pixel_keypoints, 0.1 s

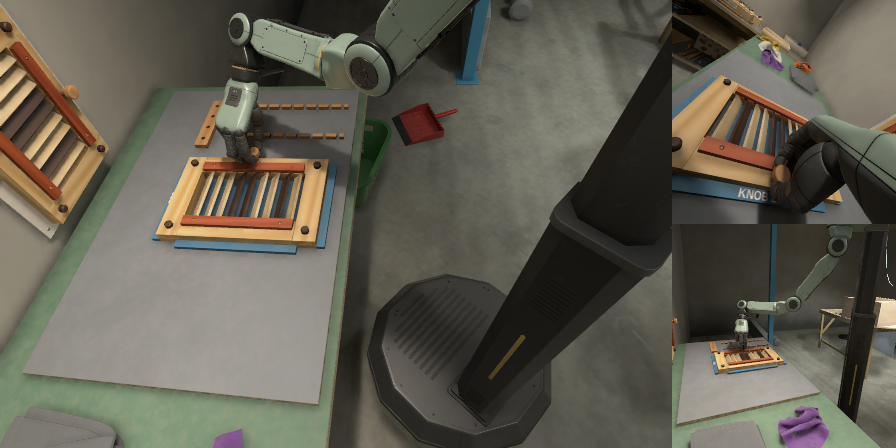R -201 -177 976, 9 59 80, -44 74 -50, 20, tips 20 36 148, 31 75 150, 8 75 149, -13 52 67. Base. Camera 746, -10 -58 -81

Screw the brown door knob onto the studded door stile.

R403331500421387495412395506t501516496i499493498m500492497r500500500 B500500500
